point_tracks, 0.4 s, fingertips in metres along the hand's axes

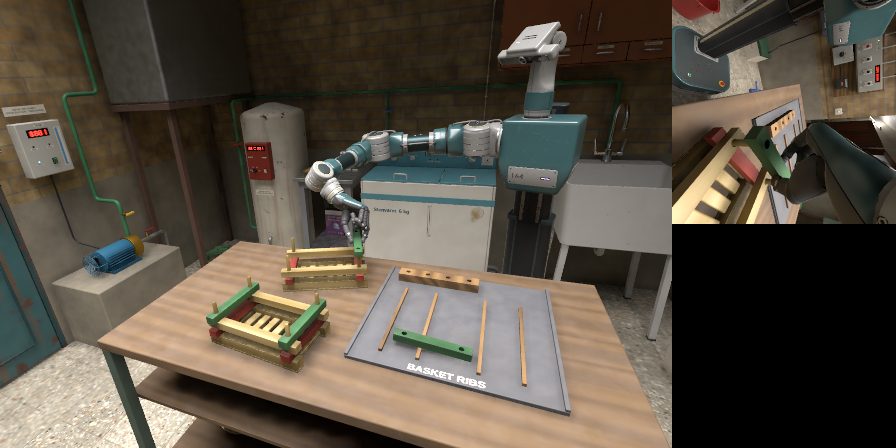R 63 43 1066, 5 97 -23, 100 -6 -4, 8, tips 15 30 124, 16 62 125, 7 44 66, -10 41 59, -20 38 54. Base. Camera 1427, -6 -92 -38
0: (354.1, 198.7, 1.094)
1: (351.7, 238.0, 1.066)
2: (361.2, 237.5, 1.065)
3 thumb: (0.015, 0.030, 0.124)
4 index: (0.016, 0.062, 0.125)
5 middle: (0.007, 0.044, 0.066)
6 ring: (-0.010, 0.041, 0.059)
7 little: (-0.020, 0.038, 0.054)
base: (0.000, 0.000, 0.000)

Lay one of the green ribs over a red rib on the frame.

0: (354.8, 206.5, 1.104)
1: (353.6, 245.5, 1.075)
2: (360.3, 245.2, 1.074)
3 thumb: (0.016, 0.040, 0.122)
4 index: (0.017, 0.052, 0.122)
5 middle: (0.007, 0.044, 0.065)
7 little: (-0.020, 0.039, 0.054)
